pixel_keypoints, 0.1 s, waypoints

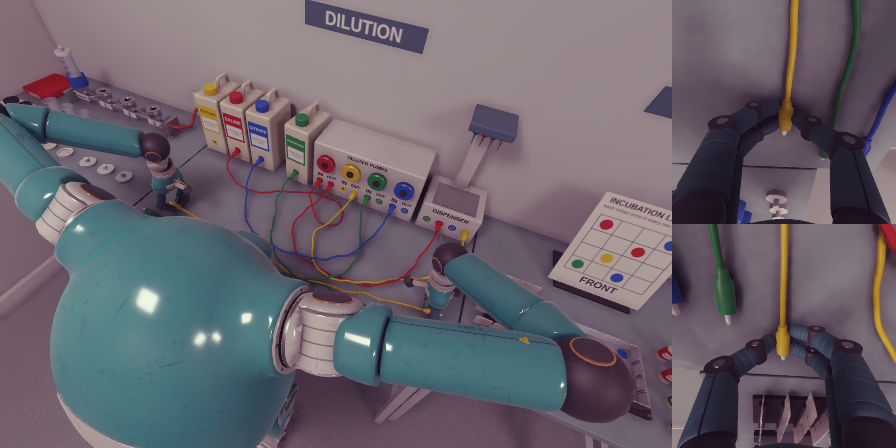R 246 223 842, 5 64 77, 22 -75 62, 13, tips 0 -17 145, 12 14 146, -12 13 147. L -492 -62 1003, -16 55 82, -47 68 -56, 12, tips 0 16 145, 12 -13 146, -12 -12 147. Base. Camera 784, 8 -64 -76

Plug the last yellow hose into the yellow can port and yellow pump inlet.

R602594503593633507594622497t500529484i500480491m500477489 L331430502339472506344466499t500469482i500523488m500524488 B501500500
